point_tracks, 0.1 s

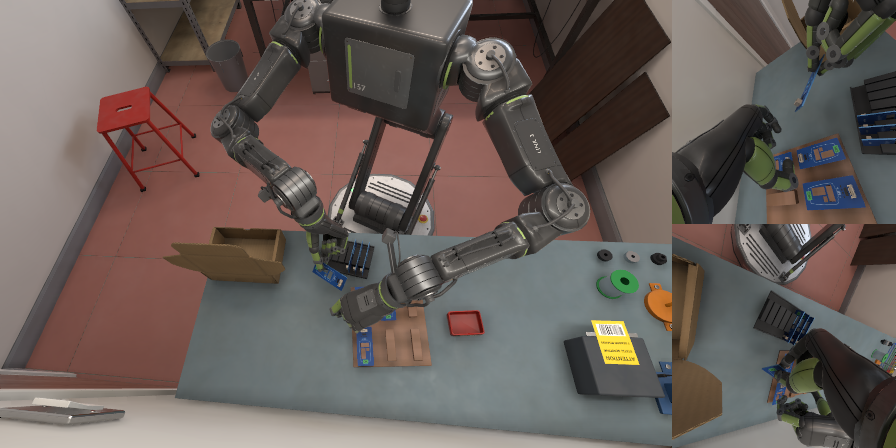R -31 94 735, -2 95 30, 58 -23 78, 0, tips 15 41 124, 17 52 125, 6 45 63, -10 42 56, -22 42 51. L 53 198 722, 7 48 88, 97 -24 5, 29, tips 16 -16 107, 16 -77 108, 6 -43 74, -10 -41 66, -22 -39 59. Base. Camera 813, -8 -46 -88
0: (321.8, 213.7, 0.700)
1: (318.9, 264.9, 0.728)
2: (324.2, 262.0, 0.743)
3: (0.015, 0.041, 0.124)
4: (0.017, 0.052, 0.125)
5: (0.006, 0.045, 0.063)
6: (-0.010, 0.042, 0.056)
7: (-0.022, 0.042, 0.051)
10: (357.5, 294.9, 0.617)
11: (368.4, 306.9, 0.724)
12: (347.7, 312.2, 0.721)
13: (0.016, -0.016, 0.107)
14: (0.016, -0.077, 0.108)
15: (0.006, -0.043, 0.074)
16: (-0.010, -0.041, 0.066)
17: (-0.022, -0.039, 0.059)
base: (0.000, 0.000, 0.000)

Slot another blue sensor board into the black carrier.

0: (327.9, 209.4, 0.696)
1: (323.1, 258.1, 0.739)
2: (329.7, 255.6, 0.750)
3: (0.017, 0.050, 0.121)
4: (0.018, 0.043, 0.121)
7: (-0.021, 0.041, 0.051)
10: (361.7, 295.1, 0.633)
11: (371.7, 311.8, 0.734)
12: (350.7, 313.2, 0.735)
13: (0.015, -0.016, 0.107)
17: (-0.021, -0.039, 0.059)
